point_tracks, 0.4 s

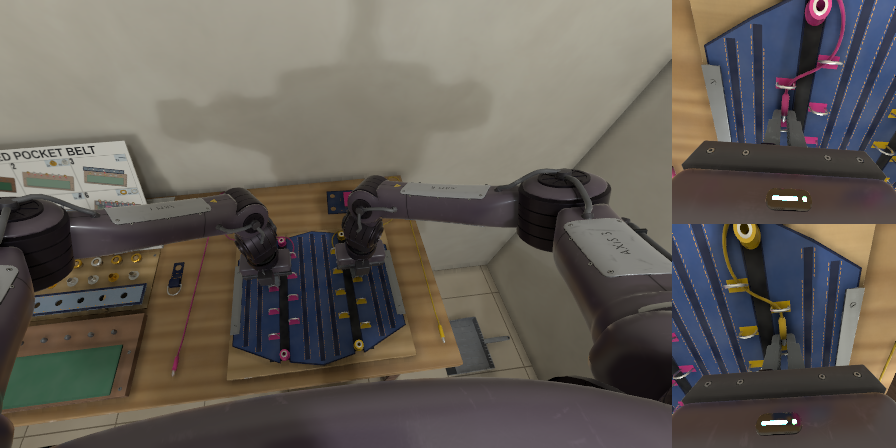R 55 126 788, 0 57 82, 99 -10 7, 8. L -160 147 774, 0 57 82, 99 -10 7, 8. Base. Camera 1592, 0 -57 -82
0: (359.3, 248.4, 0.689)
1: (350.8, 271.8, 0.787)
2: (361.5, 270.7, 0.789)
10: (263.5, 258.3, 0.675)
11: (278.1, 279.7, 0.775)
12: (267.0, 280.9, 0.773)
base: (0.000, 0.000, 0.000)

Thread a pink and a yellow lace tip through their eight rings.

0: (359.1, 247.9, 0.691)
1: (352.2, 271.3, 0.789)
2: (359.8, 270.5, 0.790)
10: (263.4, 257.5, 0.677)
11: (276.4, 279.3, 0.776)
12: (268.5, 280.2, 0.775)
